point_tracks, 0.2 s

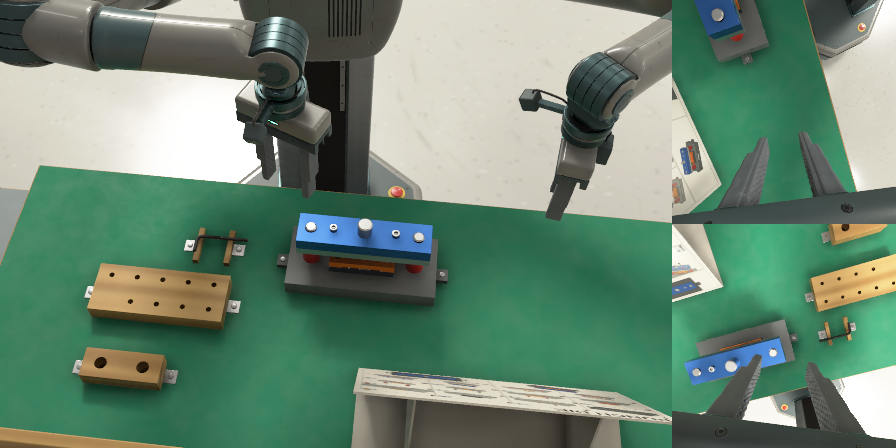R -72 -69 1253, 1 57 82, -87 -41 29, 60. L 350 -38 1304, 0 56 83, 28 -80 53, 41. Base. Camera 2117, 0 -56 -83
0: (283.2, 125.1, 1.154)
1: (310.2, 188.0, 1.242)
2: (265.7, 167.5, 1.265)
10: (574.4, 151.1, 1.204)
11: (558.7, 184.0, 1.320)
12: (553.3, 214.0, 1.288)
base: (0.000, 0.000, 0.000)

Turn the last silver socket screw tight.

0: (239.9, 119.7, 1.142)
1: (269.8, 183.5, 1.230)
2: (225.6, 162.6, 1.253)
10: (574.5, 151.1, 1.204)
11: (558.8, 184.0, 1.320)
12: (553.5, 214.1, 1.288)
